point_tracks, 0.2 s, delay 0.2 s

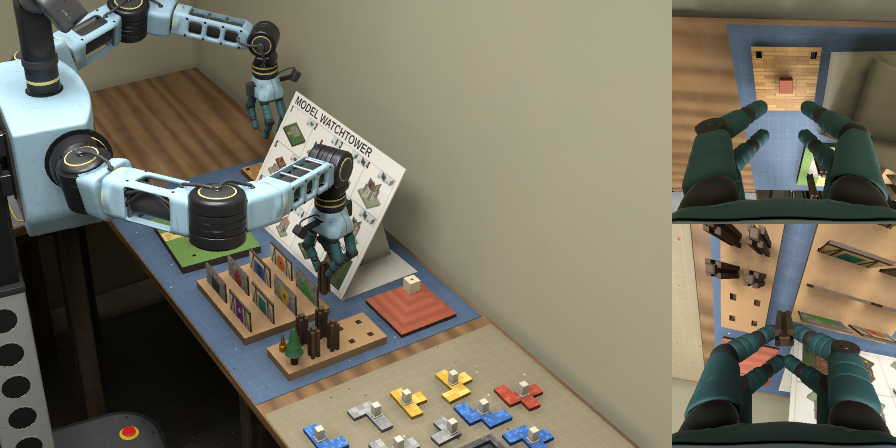R -10 78 2042, 1 84 54, -72 -37 59, 12, tips 19 -14 131, 19 14 131, -19 6 128, -19 -6 128. L -162 -230 2499, 0 84 54, 52 46 -72, 34, tips 19 25 131, 19 -25 131, -19 -25 131, -19 25 131. Base. Camera 1305, 0 -84 -54
0: (329.3, 210.9, 1.978)
1: (335.7, 267.0, 2.033)
2: (324.0, 260.5, 2.052)
3: (0.019, -0.014, 0.131)
4: (0.019, 0.014, 0.131)
5: (-0.019, 0.006, 0.128)
6: (-0.019, -0.006, 0.128)
10: (264.5, 79.2, 2.434)
11: (271.9, 130.2, 2.480)
12: (261.1, 121.1, 2.519)
13: (0.019, 0.025, 0.131)
14: (0.019, -0.025, 0.131)
15: (-0.019, -0.025, 0.131)
16: (-0.019, 0.025, 0.131)
base: (0.000, 0.000, 0.000)

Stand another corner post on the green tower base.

0: (292.9, 179.3, 2.058)
1: (299.1, 231.8, 2.120)
2: (289.5, 230.2, 2.125)
3: (0.019, -0.002, 0.126)
4: (0.019, -0.004, 0.123)
5: (-0.019, -0.002, 0.124)
6: (-0.019, 0.002, 0.124)
10: (264.5, 79.1, 2.434)
11: (271.9, 130.2, 2.480)
12: (261.0, 121.0, 2.519)
